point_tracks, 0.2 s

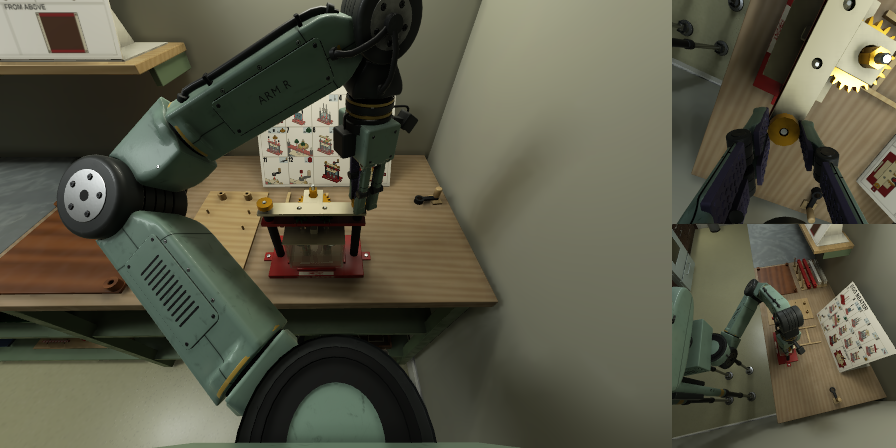R 45 -51 417, 0 67 74, -44 -67 60, 28. Base. Head 0 48. Camera 475, 0 -67 -74
0: (365.3, 133.5, 0.328)
1: (365.7, 203.6, 0.403)
2: (352.7, 188.4, 0.431)
base: (0.000, 0.000, 0.000)
head: (-0.001, 0.839)

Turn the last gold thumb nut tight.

0: (365.1, 134.0, 0.329)
1: (363.5, 201.9, 0.407)
2: (354.5, 190.5, 0.429)
head: (0.000, 0.839)
